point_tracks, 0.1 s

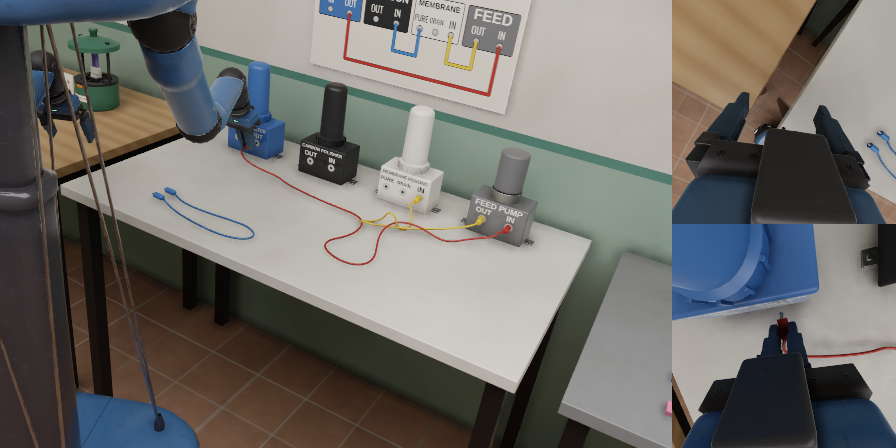R -257 -234 1931, 10 66 74, 86 32 -40, 13. L -690 -235 1721, -1 60 80, 99 13 -8, 94. Base. Camera 1593, 10 -87 -48
0: (238.6, 110.8, 1.842)
1: (242.5, 141.6, 1.938)
2: (251.7, 144.7, 1.924)
10: (55.3, 98.4, 1.625)
11: (91.3, 135.5, 1.717)
12: (49.6, 130.3, 1.726)
base: (0.000, 0.000, 0.000)

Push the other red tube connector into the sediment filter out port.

0: (241.2, 110.3, 1.849)
1: (246.8, 141.6, 1.943)
2: (252.3, 143.4, 1.934)
10: (55.4, 98.4, 1.625)
11: (91.4, 135.4, 1.717)
12: (49.6, 130.3, 1.726)
